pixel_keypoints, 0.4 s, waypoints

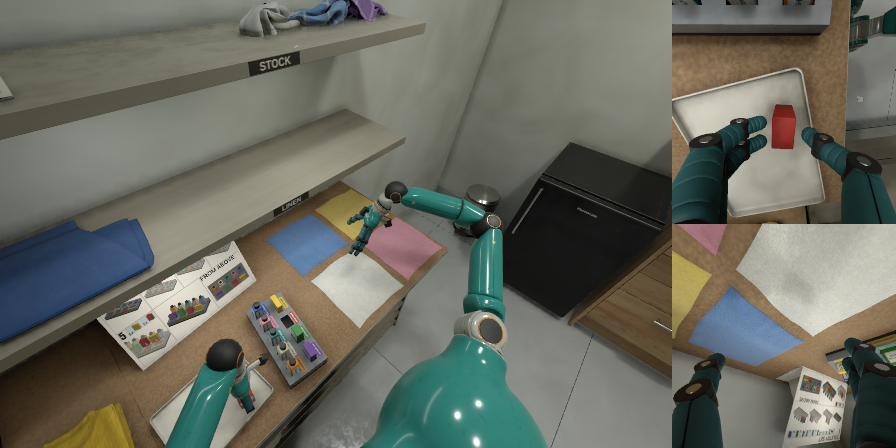R 59 43 1090, -56 62 55, 8 70 -71, 126, tips 0 -75 146, 12 74 147, -12 74 147. L -241 445 789, -4 72 69, 57 59 -57, 38, tips 0 28 146, 12 -27 147, -12 -26 147. Base. Camera 949, 5 -71 -70

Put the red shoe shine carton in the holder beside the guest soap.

R536485500 L400728509412766511405740505t500498500i500503500m500502500 B500500500
